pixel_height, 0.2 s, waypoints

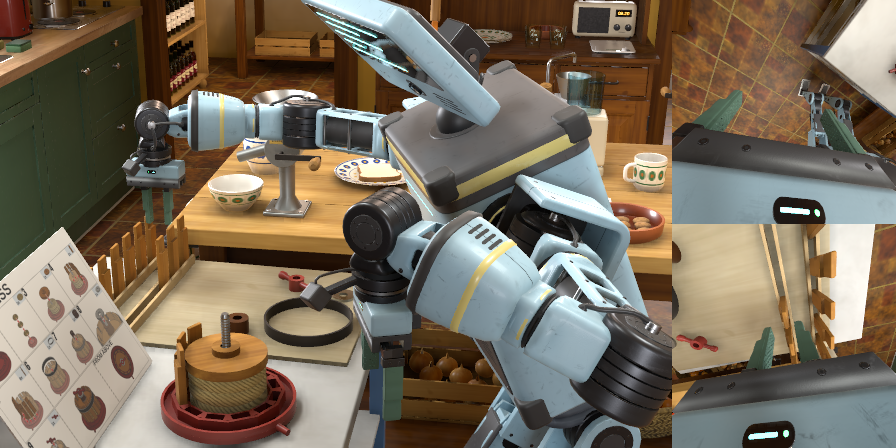R -371 767 1997, 0 100 -1, -98 0 19, 30. L 52 634 1088, 0 100 0, -17 0 98, 110. Base. Camera 944, 0 37 93, 100 0 0

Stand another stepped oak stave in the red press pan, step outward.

R158220169501501500500 L380383310 B500500500
